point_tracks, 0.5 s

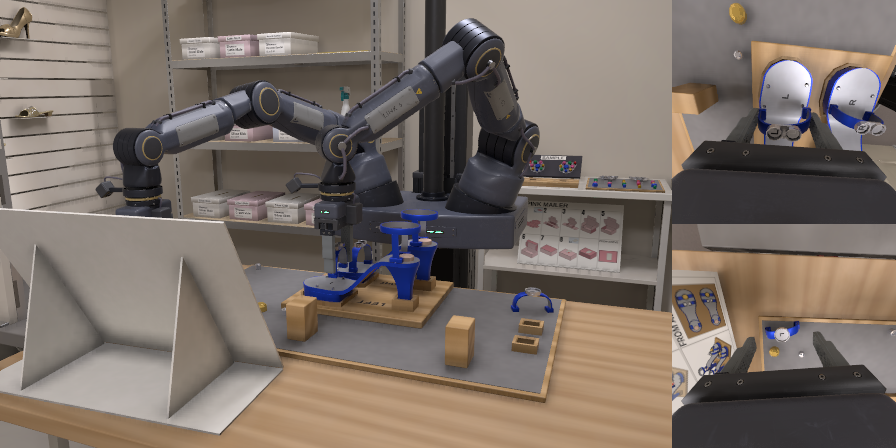R -347 81 1128, 2 98 22, 29 -21 93, 82. L 5 71 1163, 2 98 22, 40 -21 89, 72. Base. Camera 1199, -2 -98 -22
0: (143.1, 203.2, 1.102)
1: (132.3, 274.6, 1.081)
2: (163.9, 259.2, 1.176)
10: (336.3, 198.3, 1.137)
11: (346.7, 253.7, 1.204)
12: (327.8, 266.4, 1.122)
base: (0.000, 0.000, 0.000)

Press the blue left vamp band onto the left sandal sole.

0: (143.1, 203.3, 1.102)
1: (132.3, 274.7, 1.081)
2: (163.9, 259.3, 1.176)
10: (336.4, 203.5, 1.138)
11: (346.3, 259.4, 1.201)
12: (329.0, 270.9, 1.127)
